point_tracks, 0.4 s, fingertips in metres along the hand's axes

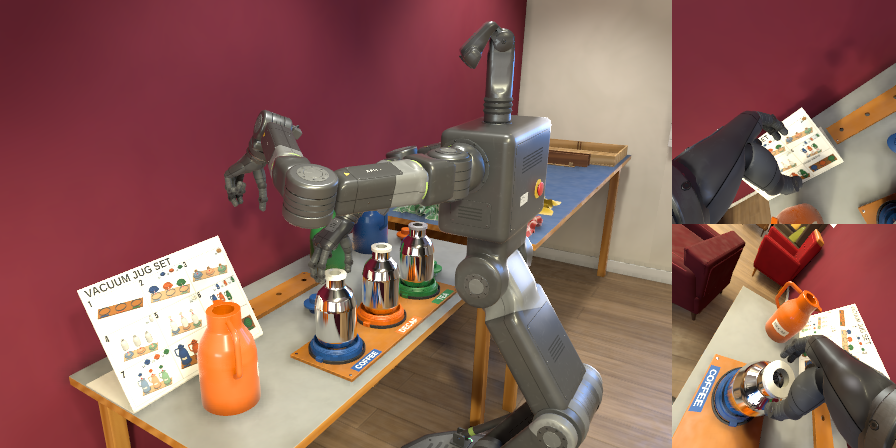R -5 122 1429, 2 94 33, -77 22 -59, 74, tips 15 2 124, 24 91 126, 7 92 126, -10 41 62, -22 40 57. L -213 -53 1416, 2 94 34, 81 18 -55, 67, tips 15 -6 124, 24 -88 125, 6 -88 125, -10 -41 66, -22 -39 60. Base. Camera 811, -2 -94 -33
0: (331.9, 226.6, 1.390)
1: (347.4, 266.8, 1.457)
2: (318.1, 277.2, 1.401)
3 thumb: (0.015, 0.002, 0.124)
4 index: (0.024, 0.091, 0.126)
5 middle: (0.007, 0.092, 0.126)
6 ring: (-0.010, 0.041, 0.062)
7 little: (-0.022, 0.040, 0.057)
10: (245.0, 154.0, 1.375)
11: (261.7, 204.6, 1.392)
12: (236.0, 199.0, 1.440)
13 thumb: (0.015, -0.006, 0.124)
14 index: (0.024, -0.088, 0.125)
15 middle: (0.006, -0.088, 0.125)
16 ring: (-0.010, -0.041, 0.066)
17 little: (-0.022, -0.039, 0.060)
base: (0.000, 0.000, 0.000)

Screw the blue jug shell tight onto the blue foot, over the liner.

0: (332.0, 224.3, 1.388)
1: (348.7, 264.3, 1.457)
2: (317.0, 275.4, 1.397)
3 thumb: (0.015, -0.003, 0.124)
4 index: (0.024, 0.097, 0.126)
5 middle: (0.006, 0.097, 0.126)
6 ring: (-0.010, 0.040, 0.066)
7 little: (-0.021, 0.039, 0.060)
10: (245.1, 154.0, 1.376)
11: (261.7, 204.5, 1.392)
12: (236.1, 199.0, 1.440)
16 ring: (-0.010, -0.041, 0.065)
17 little: (-0.021, -0.039, 0.060)
